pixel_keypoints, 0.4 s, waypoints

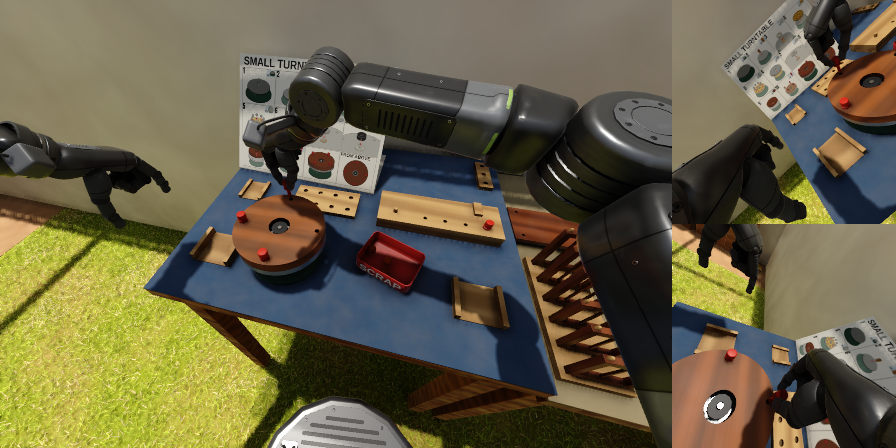R -102 -85 496, 1 65 76, -76 -49 43, 3, tips 15 34 124, 17 58 125, 7 45 62, -10 42 56, -22 42 51. L -352 -38 451, 1 65 76, -39 70 -60, 56, tips 15 2 124, 15 -95 125, 6 -44 74, -10 -40 66, -21 -39 60. Base. Head 6 40. Camera 464, -1 -65 -76

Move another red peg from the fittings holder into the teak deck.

R438357517453443516447438511t507533484i505469483m500499500r500500500l501500501 L258380500291487504323449496t500500500i500500500m500500500r500500500l499500499 B500500500
